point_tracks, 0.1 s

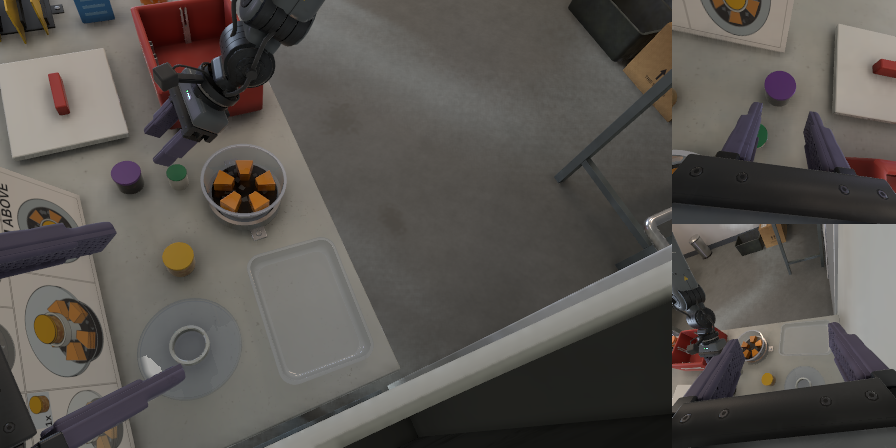R -137 56 291, 56 -18 81, 49 86 -15, 94. L -278 -127 717, -74 52 42, -39 -85 36, 48. Camera 1497, 16 -44 -88
0: (-141.4, 402.4, 0.194)
1: (85.4, 233.4, 0.300)
2: (160.2, 390.2, 0.283)
10: (206.8, 94.3, 0.667)
11: (154.0, 126.2, 0.729)
12: (164.9, 159.9, 0.705)

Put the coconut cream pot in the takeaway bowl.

0: (-140.1, 402.3, 0.195)
1: (85.8, 233.5, 0.301)
2: (160.5, 390.0, 0.283)
10: (206.7, 93.7, 0.668)
11: (153.7, 126.9, 0.729)
12: (166.0, 160.3, 0.705)
